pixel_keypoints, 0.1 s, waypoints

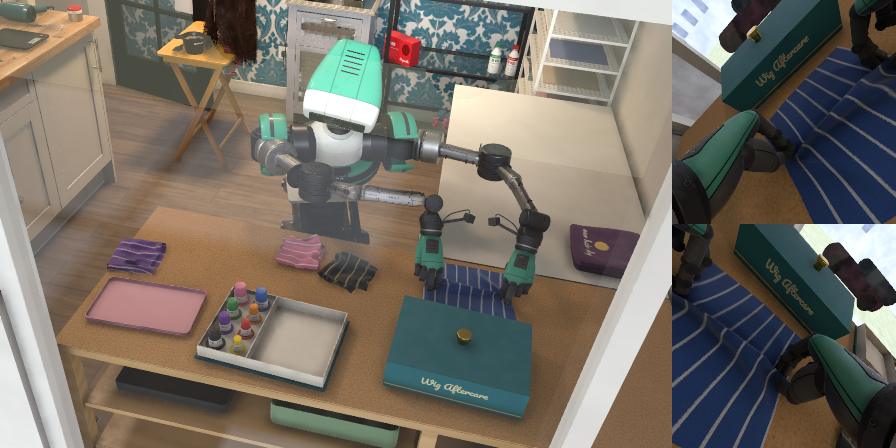R 263 163 1806, -6 79 61, -4 61 -79, 8, tips 16 36 123, 24 59 125, 6 59 124, -10 41 62, -22 40 56. L 462 197 1780, -7 80 60, 38 -53 76, 0, tips 11 -42 125, 24 -49 125, 6 -58 124, -10 -43 56, -22 -42 51. Base. Camera 1993, 7 -80 -59

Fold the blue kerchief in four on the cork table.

R600536502593581501594588505t501511497i499493499m500494498r500501495l500501496 L677558501668604501666611501t504485495i498504498m500505498r500500500l501501501 B500500500
